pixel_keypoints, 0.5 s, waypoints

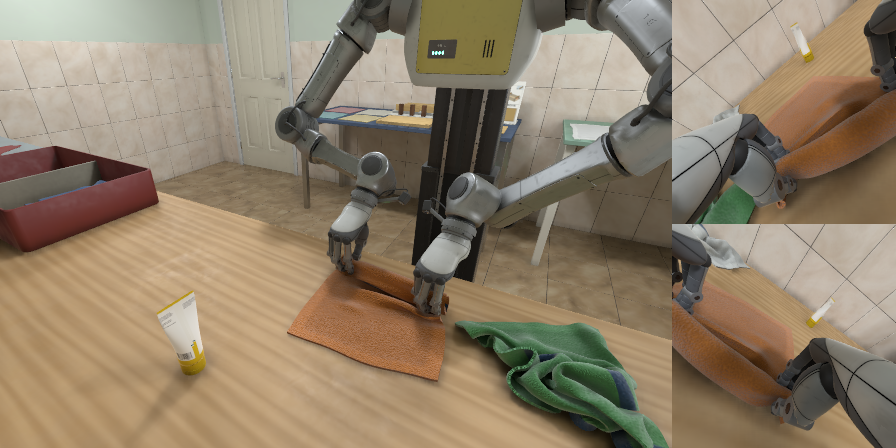R 32 100 796, -3 91 41, -64 30 -71, 9, tips 16 33 134, 25 57 136, 6 58 135, -11 54 131. L 180 160 681, -2 91 42, 64 -31 71, 8, tips 15 -32 134, 25 -55 135, 10 -56 136, -11 -54 132. Base. Camera 473, -1 -89 -45

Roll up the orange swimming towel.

R514486498515551501511557508t506545478i494474487m499487494r500495497 L601519538595590536592598543t507453478i493526487m495517492r500508496 B500500500
